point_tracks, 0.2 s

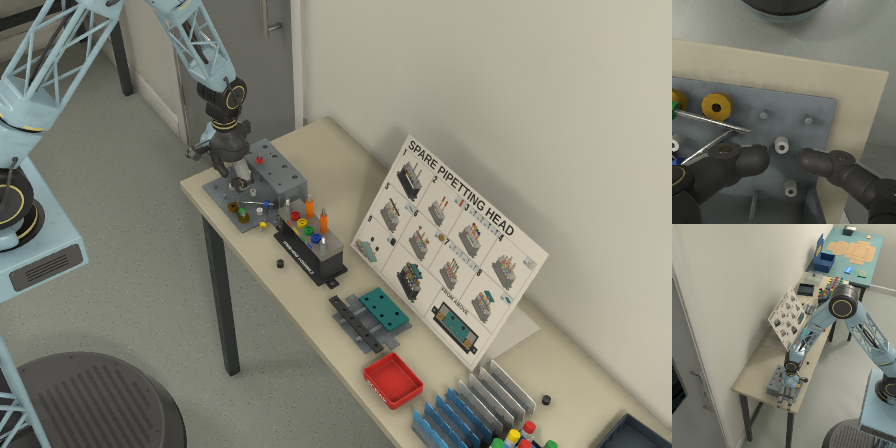R -254 -106 2135, -2 67 74, -64 -58 50, 24, tips 0 -25 158, 30 125 157, 0 22 160, -30 123 159. Base. Camera 1509, 0 -69 -72
0: (225.8, 141.8, 2.046)
1: (234.4, 183.8, 2.124)
2: (223.8, 173.7, 2.146)
3: (0.000, -0.025, 0.158)
4: (0.030, 0.125, 0.157)
5: (0.000, 0.022, 0.160)
6: (-0.030, 0.123, 0.159)
base: (0.000, 0.000, 0.000)

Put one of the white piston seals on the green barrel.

0: (226.4, 143.5, 2.050)
1: (234.5, 184.8, 2.129)
2: (224.9, 175.8, 2.148)
3: (0.000, -0.021, 0.158)
4: (0.030, 0.124, 0.157)
5: (0.000, 0.018, 0.160)
6: (-0.030, 0.125, 0.157)
